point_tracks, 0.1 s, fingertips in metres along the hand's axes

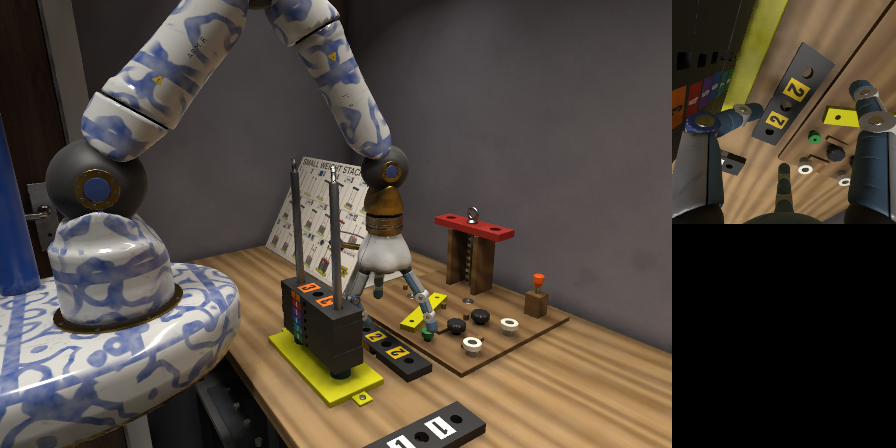R 82 155 739, 2 96 28, 86 -16 49, 120, tips 0 -35 145, 73 42 146, -73 42 146. Base. Camera 431, -3 -96 -28
0: (383.1, 247.1, 0.705)
1: (348.4, 324.5, 0.705)
2: (413.9, 302.7, 0.773)
3 thumb: (0.000, -0.035, 0.145)
4 index: (0.073, 0.042, 0.146)
5 middle: (-0.073, 0.042, 0.146)
base: (0.000, 0.000, 0.000)

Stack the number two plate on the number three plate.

0: (383.1, 250.9, 0.704)
1: (348.8, 328.6, 0.703)
2: (414.3, 306.1, 0.771)
3 thumb: (0.000, -0.034, 0.145)
5 middle: (-0.072, 0.042, 0.146)
